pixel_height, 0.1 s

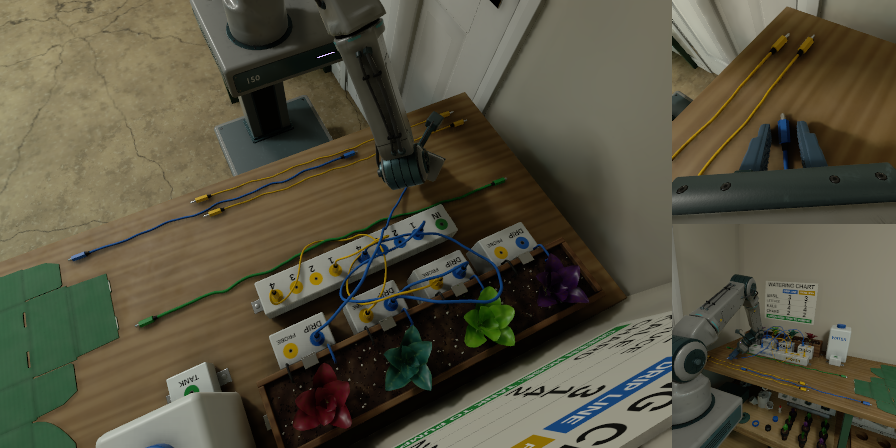R 199 698 495, 34 71 62, 88 -1 -48, 29. Camera 714, 0 91 42, 100 0 0

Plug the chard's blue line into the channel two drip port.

R420155012500500500499
